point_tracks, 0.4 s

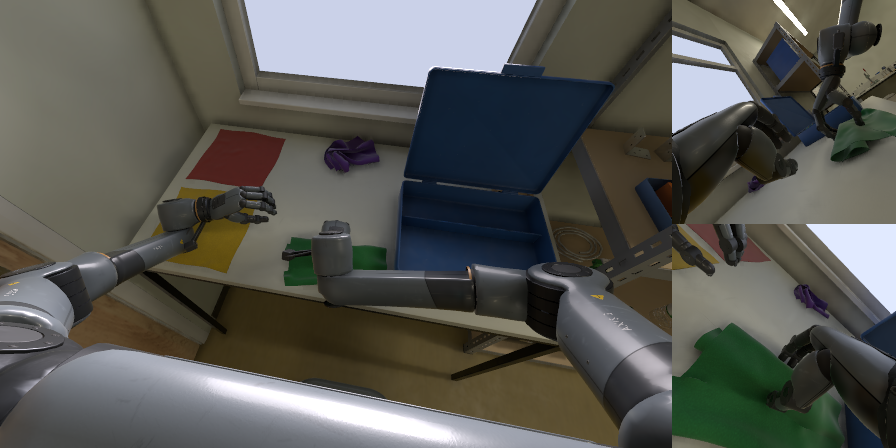R -13 67 742, 0 54 84, 11 -83 54, 50, tips 17 12 124, 26 78 125, 6 78 125, -15 74 121. L -180 -26 747, 79 22 57, -58 54 61, 27, tips 17 -25 123, 25 -69 125, 6 -68 125, -14 -68 121. Base. Head 10 56. Camera 1476, 0 -56 -83
0: (329.3, 223.6, 0.641)
1: (328.2, 260.9, 0.723)
2: (331.4, 237.1, 0.760)
3: (0.017, 0.012, 0.124)
4: (0.026, 0.078, 0.125)
5: (0.006, 0.078, 0.125)
6: (-0.015, 0.074, 0.121)
10: (218.9, 201.1, 0.679)
11: (262.3, 217.9, 0.761)
12: (270.0, 207.9, 0.733)
13: (0.017, -0.025, 0.123)
14: (0.025, -0.069, 0.125)
15: (0.006, -0.068, 0.125)
16: (-0.014, -0.068, 0.121)
base: (0.000, 0.000, 0.000)
head: (0.173, 0.978)

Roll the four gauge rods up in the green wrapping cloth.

0: (329.1, 222.9, 0.639)
1: (328.5, 257.0, 0.726)
2: (330.9, 239.7, 0.753)
3: (0.017, 0.021, 0.123)
4: (0.026, 0.073, 0.124)
5: (0.006, 0.076, 0.124)
6: (-0.015, 0.071, 0.121)
10: (219.0, 201.1, 0.679)
11: (262.3, 217.9, 0.761)
12: (270.1, 207.9, 0.733)
14: (0.025, -0.068, 0.125)
